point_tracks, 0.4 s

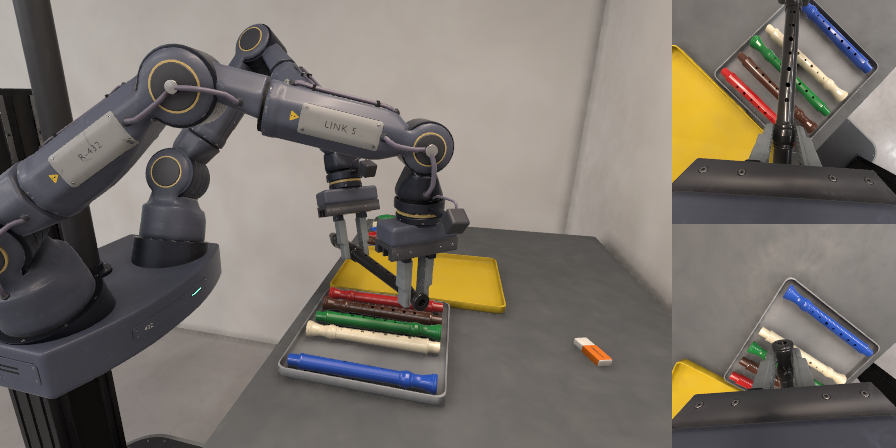R 116 108 613, 0 95 31, -91 13 -39, 21. L 36 52 781, 14 99 -2, -92 12 -38, 29. Camera 401, 0 -95 -30
0: (417.1, 218.6, 0.575)
1: (423.6, 292.0, 0.621)
2: (400.6, 297.4, 0.605)
10: (345.0, 188.4, 0.782)
11: (342.3, 252.3, 0.771)
12: (365.1, 248.4, 0.790)

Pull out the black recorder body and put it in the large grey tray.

0: (421.2, 220.4, 0.567)
1: (421.5, 296.0, 0.608)
2: (410.3, 298.7, 0.601)
10: (345.0, 188.3, 0.782)
11: (349.2, 251.0, 0.777)
12: (358.7, 249.4, 0.784)
